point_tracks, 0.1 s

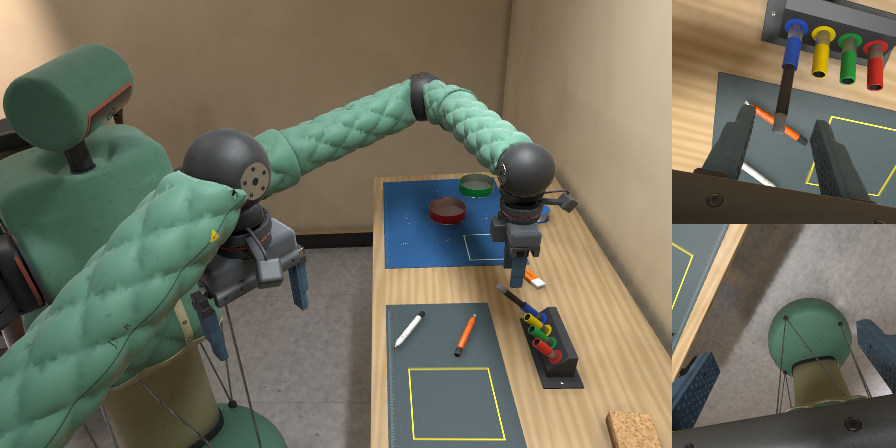R -92 122 623, 9 84 54, -75 41 -52, 110. L 324 87 924, 9 84 54, -7 54 -84, 45. Camera 759, -9 -84 -54
0: (242.5, 242.0, 0.559)
1: (301.8, 295.7, 0.657)
2: (214.8, 349.6, 0.590)
10: (518.5, 214.9, 0.859)
11: (515.7, 281.6, 0.897)
12: (507.7, 259.6, 0.951)

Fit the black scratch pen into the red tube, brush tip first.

0: (242.2, 242.1, 0.559)
1: (301.7, 295.8, 0.657)
2: (214.6, 349.7, 0.590)
10: (518.5, 217.3, 0.862)
11: (515.1, 282.2, 0.903)
12: (508.3, 263.1, 0.950)
